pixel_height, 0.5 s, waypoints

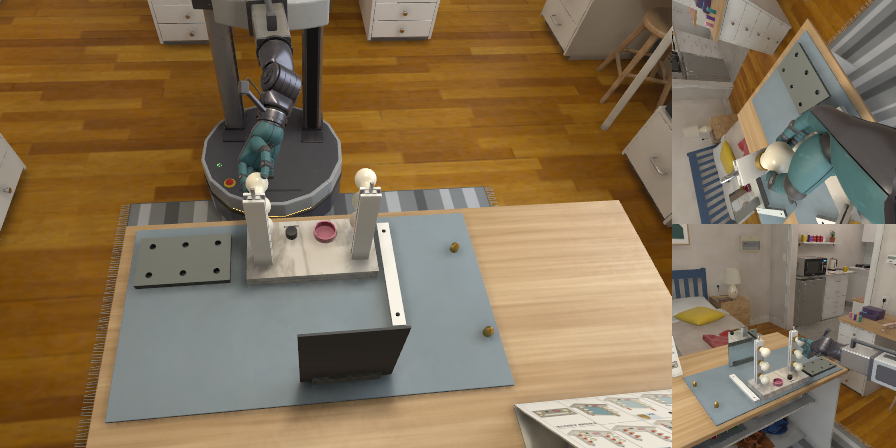R -126 735 593, 17 -2 -98, -57 81 -12, 38, tips 15 17 122, 24 70 123, 6 69 124, -8 28 65, -16 31 57. Base. Camera 973, 4 83 56, 100 -5 0

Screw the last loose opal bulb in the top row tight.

R254178238496501553510t500494500i500507500m500507499r500500502l500500502 B500500500
